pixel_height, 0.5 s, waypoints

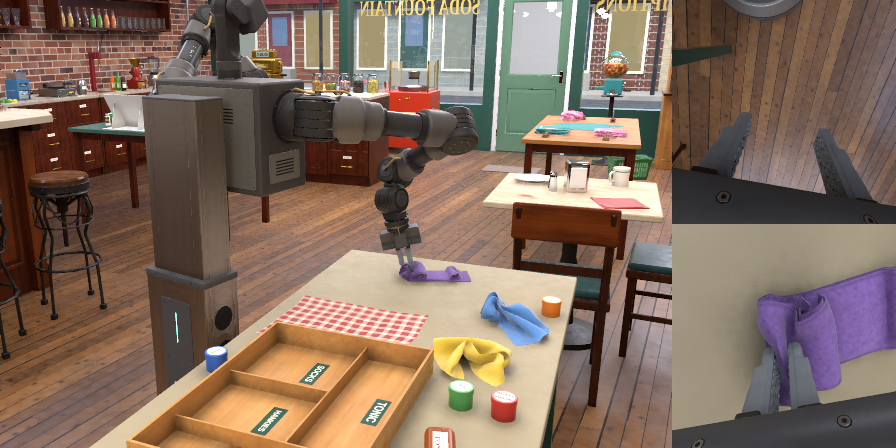R 204 629 1812, 24 97 -1, 97 -24 -5, 10. L -255 409 2156, 0 100 0, -86 0 52, 59. Base. Camera 657, 0 26 96, 100 0 0

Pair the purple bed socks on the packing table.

R413259052502500536498 L258170248
